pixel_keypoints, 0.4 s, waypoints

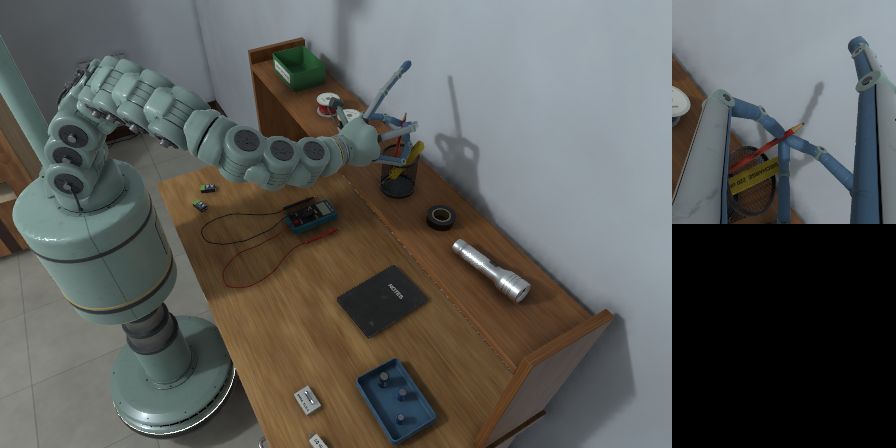R 158 -218 1019, 74 -37 56, 66 59 -47, 5, tips 0 -9 166, 118 -38 181, 5 7 165, -5 7 165, -118 -38 181. Camera 1861, 0 -69 -72

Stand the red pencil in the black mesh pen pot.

R533376506568351504574357507t500501499i500500500m498498499r502498498l500500500
